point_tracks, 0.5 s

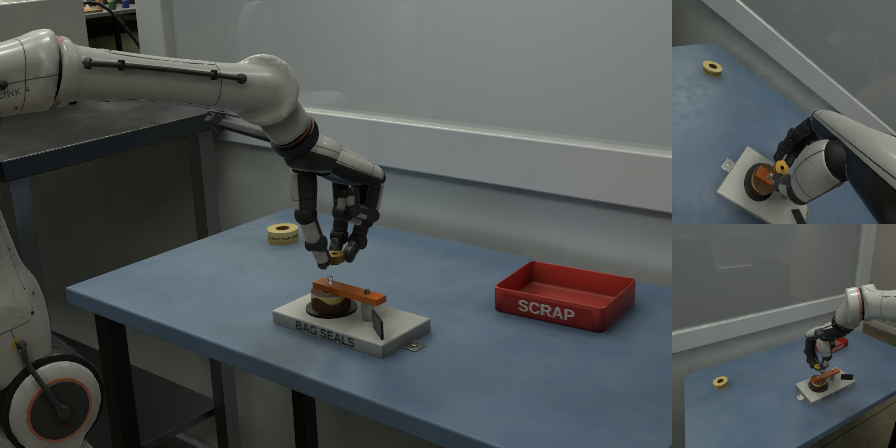R -5 38 1389, 6 95 30, 67 -26 70, 19, tips 20 46 176, 34 85 178, 9 88 178, -14 61 79, -31 59 72. Base. Camera 569, -5 -95 -30
0: (326.8, 169.0, 1.353)
1: (322.7, 253.4, 1.376)
2: (340.7, 245.9, 1.403)
3: (0.020, 0.046, 0.176)
4: (0.034, 0.085, 0.178)
5: (0.009, 0.088, 0.178)
6: (-0.014, 0.061, 0.079)
7: (-0.031, 0.059, 0.072)
base: (0.000, 0.000, 0.000)

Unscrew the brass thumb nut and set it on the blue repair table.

0: (386.9, 170.1, 1.431)
1: (384.9, 248.6, 1.459)
2: (394.7, 244.3, 1.475)
3: (0.022, 0.062, 0.171)
4: (0.032, 0.078, 0.175)
5: (0.009, 0.080, 0.174)
6: (-0.015, 0.061, 0.079)
7: (-0.031, 0.059, 0.073)
